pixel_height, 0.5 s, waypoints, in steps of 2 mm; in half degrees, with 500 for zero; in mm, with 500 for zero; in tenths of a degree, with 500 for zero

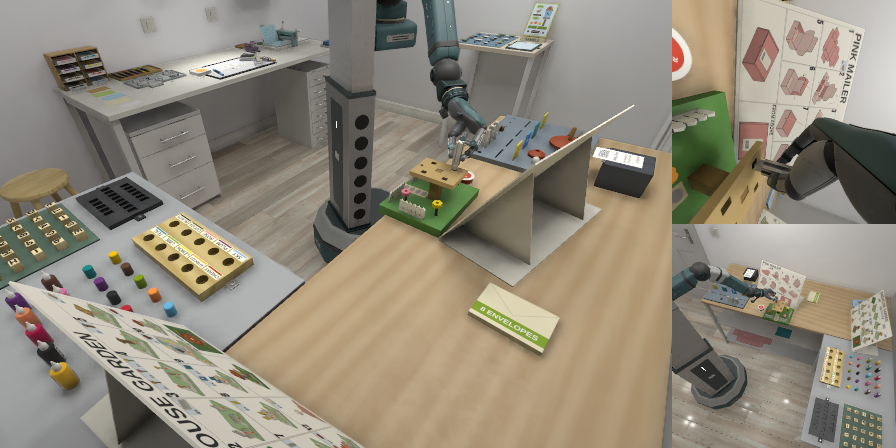R 292 411 789, -44 62 -65, 82 -3 -58, 4, tips 16 33 124, 16 59 126, 6 44 67. Base. Camera 1357, -1 62 79, 100 2 0

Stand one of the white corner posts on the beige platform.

R457158468500500500496t500505499i501495499m500500500 B500500500
